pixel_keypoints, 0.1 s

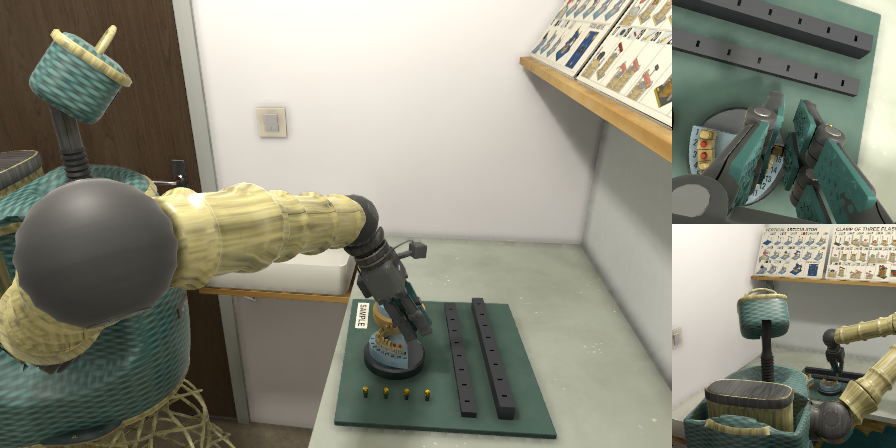R 143 183 879, 50 82 28, -15 40 -90, 12. Base. Camera 646, -4 -91 -40

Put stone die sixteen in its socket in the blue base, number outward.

R546577504577650499577659511 B500500500
